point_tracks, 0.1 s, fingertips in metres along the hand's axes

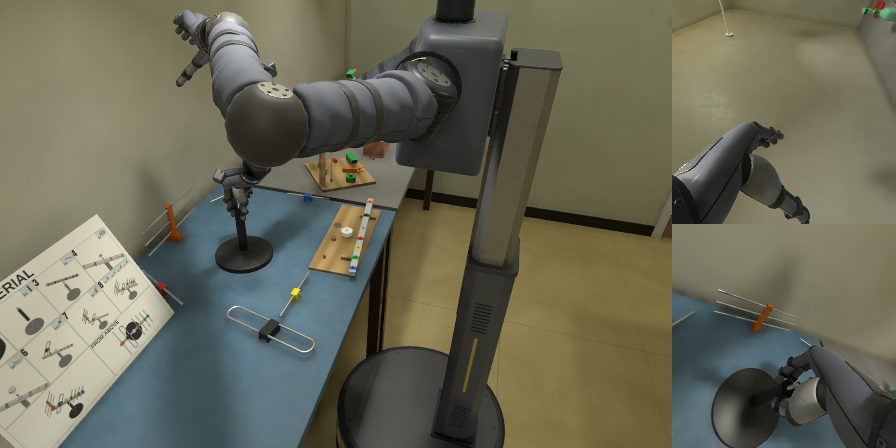R -252 -28 1234, 0 84 54, -68 -40 61, 18, tips 14 29 124, 24 62 126, 5 62 126, -10 41 57, -22 41 52. L -300 -330 952, -71 31 63, -2 88 -47, 96, tips 15 12 123, 21 -106 124, 4 -106 125, -13 -107 122, -28 -104 102. Camera 792, 0 -84 -55
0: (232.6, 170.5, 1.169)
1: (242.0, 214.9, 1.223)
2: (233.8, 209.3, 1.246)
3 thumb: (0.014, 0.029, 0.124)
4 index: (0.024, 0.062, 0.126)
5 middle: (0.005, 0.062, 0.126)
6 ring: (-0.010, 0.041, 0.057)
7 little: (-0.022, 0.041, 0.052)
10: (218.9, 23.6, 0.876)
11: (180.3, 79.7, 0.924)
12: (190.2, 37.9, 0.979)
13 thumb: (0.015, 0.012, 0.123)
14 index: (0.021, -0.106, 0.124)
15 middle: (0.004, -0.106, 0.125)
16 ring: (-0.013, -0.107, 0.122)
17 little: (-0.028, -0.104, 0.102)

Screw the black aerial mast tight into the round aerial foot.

0: (232.6, 170.7, 1.168)
1: (241.1, 215.7, 1.220)
2: (235.0, 208.5, 1.249)
3 thumb: (0.014, 0.026, 0.124)
4 index: (0.024, 0.064, 0.125)
5 middle: (0.005, 0.064, 0.125)
6 ring: (-0.010, 0.040, 0.058)
7 little: (-0.021, 0.041, 0.052)
10: (218.7, 23.7, 0.876)
11: (180.2, 79.8, 0.924)
12: (190.1, 38.0, 0.979)
